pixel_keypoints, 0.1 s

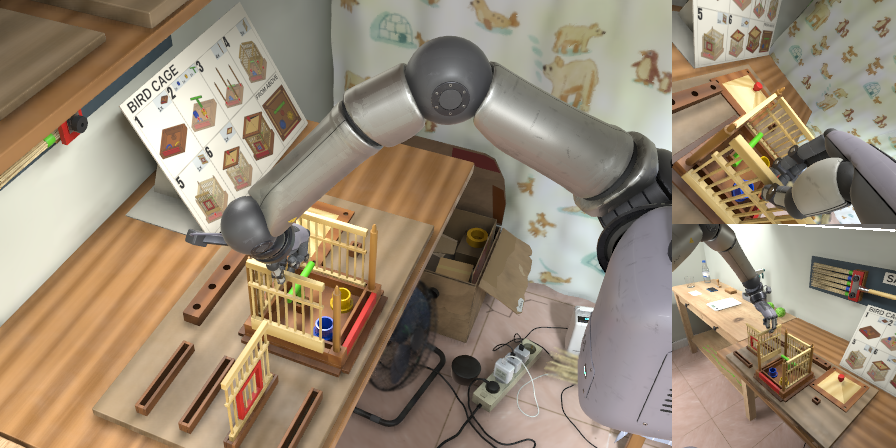R -75 70 1136, 0 74 67, 40 -61 68, 3, tips 13 30 104, 20 46 106, 6 46 105, -8 28 55. Base. Camera 1019, 0 -74 -67

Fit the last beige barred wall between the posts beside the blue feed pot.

R443479502445580503451567500t503521491i497488495m499491495r500500500 B500500500
